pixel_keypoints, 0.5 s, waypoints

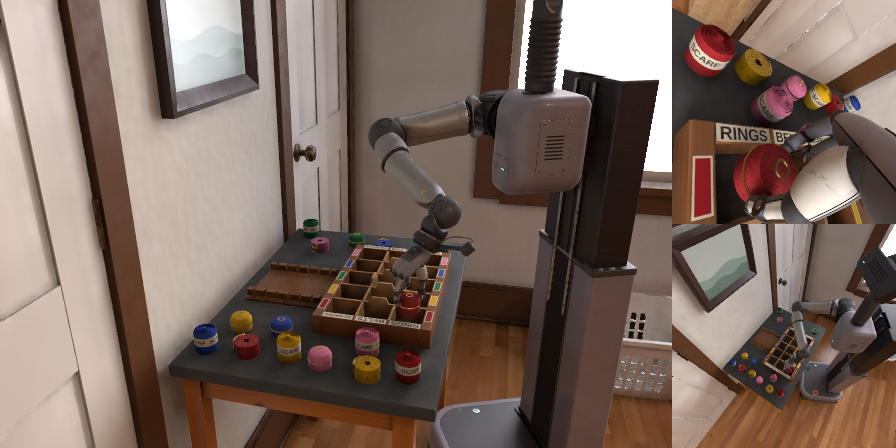R 155 162 1232, 2 93 36, -88 19 -43, 29, tips 12 10 105, 13 66 106, 5 38 52, -9 36 47. Base. Camera 679, -2 -93 -36

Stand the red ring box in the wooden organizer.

R571566515576638512563643517t501511499i501488498m500500500r500499500 B500500500
